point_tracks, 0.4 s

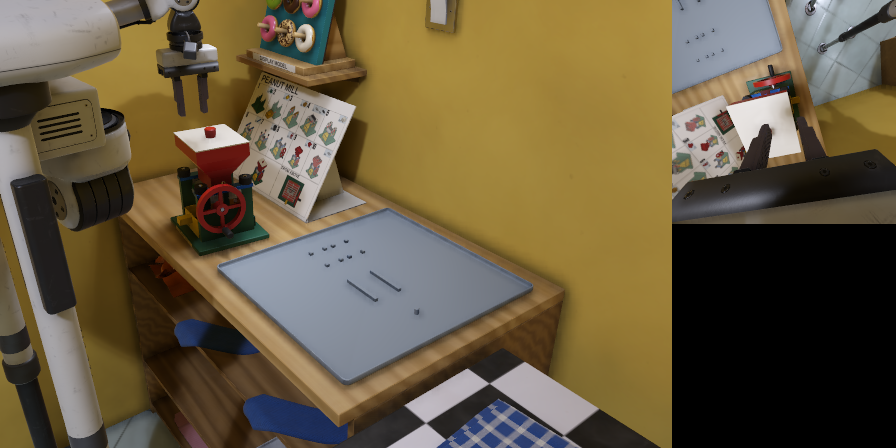R -294 -238 1291, 0 89 45, -86 23 -46, 36. Base. Camera 693, 1 -89 -46
0: (185.3, 47.6, 1.237)
1: (204.7, 105.1, 1.304)
2: (178.3, 109.2, 1.278)
base: (0.000, 0.000, 0.000)

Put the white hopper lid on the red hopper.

0: (183.6, 47.3, 1.230)
1: (203.0, 105.1, 1.297)
2: (176.4, 109.2, 1.271)
